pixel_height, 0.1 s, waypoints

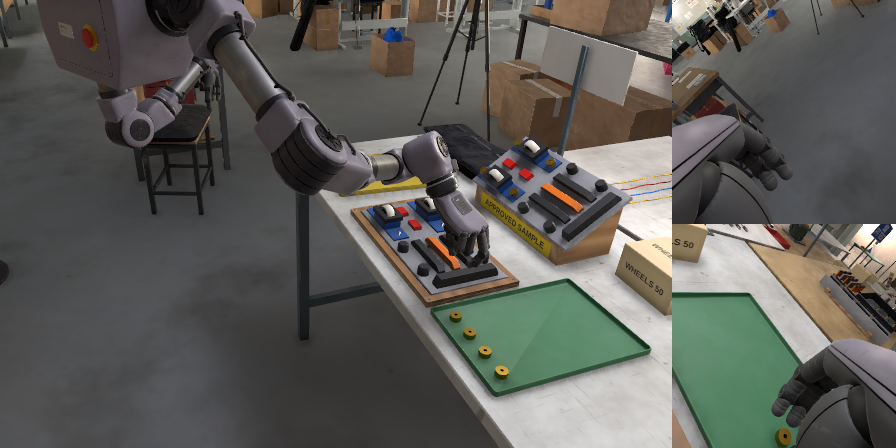R 273 633 967, 0 100 0, 72 0 -70, 33, tips 15 23 124, 23 70 125, 5 71 125, -11 40 66, -27 38 60. L -365 556 1681, 0 100 0, -5 0 -100, 60, tips 15 -9 124, 24 -84 125, 5 -84 125, -11 -40 66, -27 -38 60. Base. Camera 773, 1 50 86, 100 -2 0

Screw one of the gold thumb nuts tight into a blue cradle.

R477285116500519500500t500500500i500500500m500500500r500500499l500500499 L211100216500500500499t500500500i500500500m500500500r500500499l500500500 B500500500
